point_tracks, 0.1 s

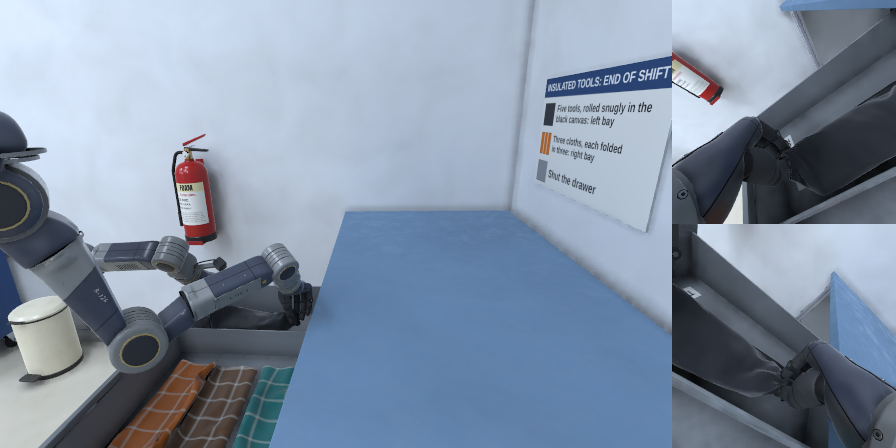R -119 249 956, 4 95 30, 11 -30 95, 0, tips 14 39 125, 22 50 126, 5 49 125, -13 47 122, -28 49 110. L -342 233 988, 6 95 30, -11 30 -95, 0, tips 19 -44 122, 22 -58 126, 5 -47 126, -12 -47 121, -27 -49 110. Base. Camera 1282, -4 -95 -30
0: (287.2, 275.0, 0.920)
1: (290.0, 317.7, 0.946)
2: (291.7, 313.6, 0.965)
3: (0.014, 0.039, 0.125)
4: (0.022, 0.050, 0.126)
5: (0.005, 0.049, 0.125)
6: (-0.013, 0.047, 0.122)
7: (-0.028, 0.049, 0.110)
10: (204.7, 267.1, 0.952)
11: (210.3, 308.6, 0.979)
12: (213.4, 304.8, 0.998)
13: (0.019, -0.044, 0.122)
14: (0.022, -0.058, 0.126)
15: (0.005, -0.047, 0.126)
16: (-0.012, -0.047, 0.121)
17: (-0.027, -0.049, 0.110)
base: (0.000, 0.000, 0.000)

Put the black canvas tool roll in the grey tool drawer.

0: (287.3, 277.2, 0.923)
1: (290.1, 319.7, 0.949)
2: (291.8, 315.5, 0.969)
3: (0.019, 0.073, 0.109)
4: (0.018, 0.030, 0.116)
5: (0.005, 0.040, 0.120)
10: (204.8, 269.7, 0.955)
11: (210.4, 310.9, 0.982)
12: (213.5, 307.1, 1.000)
13: (0.018, -0.066, 0.111)
14: (0.020, -0.041, 0.119)
15: (0.005, -0.038, 0.121)
